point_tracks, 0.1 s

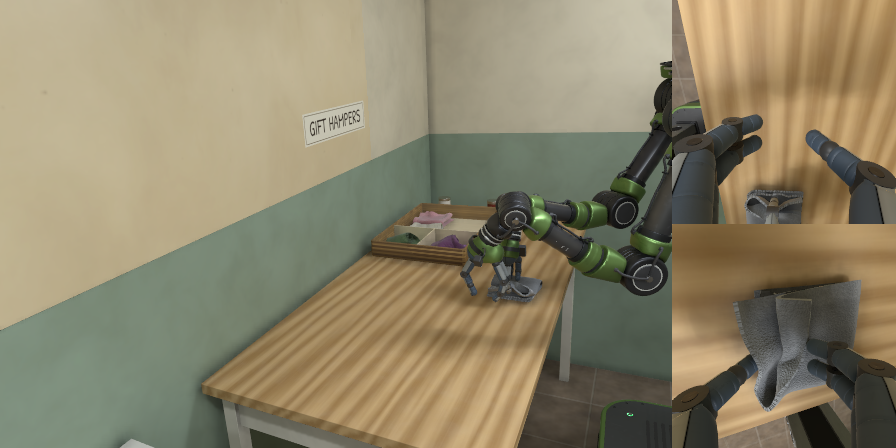R 518 171 1578, 21 84 49, 46 -53 71, 46, tips 0 -32 145, 12 31 146, -12 31 147. L 386 176 1377, 8 95 29, -83 -10 55, 43, tips 0 31 145, 12 -29 147, -12 -29 147. Base. Camera 1500, -8 -95 -29
0: (508.1, 247.6, 1.519)
1: (507.6, 287.7, 1.554)
2: (512.7, 274.3, 1.601)
3: (0.000, -0.032, 0.145)
4: (0.012, 0.031, 0.146)
5: (-0.012, 0.031, 0.147)
10: (484.3, 247.3, 1.342)
11: (472.5, 289.0, 1.394)
12: (496.5, 293.0, 1.360)
13: (0.000, 0.031, 0.145)
14: (0.012, -0.029, 0.147)
15: (-0.012, -0.029, 0.147)
base: (0.000, 0.000, 0.000)

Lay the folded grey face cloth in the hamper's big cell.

0: (508.9, 245.1, 1.525)
1: (506.7, 287.3, 1.544)
2: (511.9, 276.7, 1.595)
4: (0.012, 0.031, 0.147)
10: (484.4, 247.3, 1.342)
11: (472.6, 289.0, 1.394)
12: (496.4, 293.0, 1.360)
